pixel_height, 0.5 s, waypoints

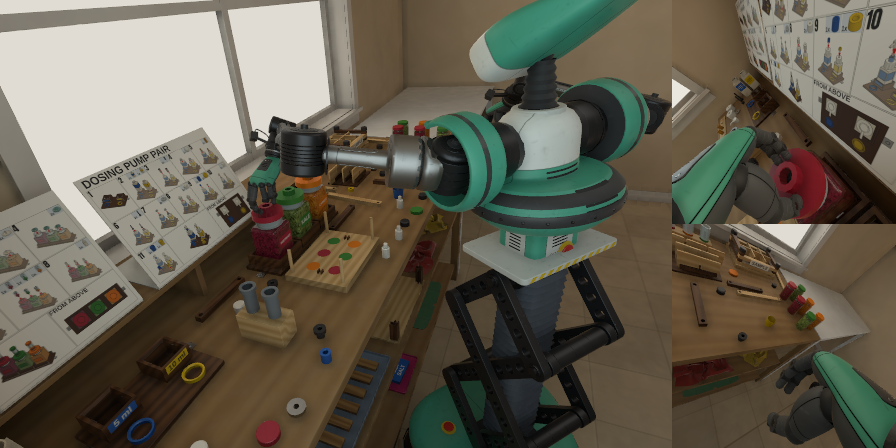R 509 462 1367, 1 100 0, -25 0 97, 32, tips 16 23 125, 23 70 126, 6 70 126, -10 40 66, -22 39 60. L -252 483 1021, -1 100 0, 55 1 83, 46, tips 15 -16 124, 24 -77 125, 7 -77 125, -10 -40 66, -21 -39 60. Base. Camera 670, -5 48 87, 99 10 0

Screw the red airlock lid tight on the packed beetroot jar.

R493135208500500500499t500500500i500500500r500500500l500500499 L265204187499500499491t500495500i500504500m500504500r500500499l501500500 B500500500
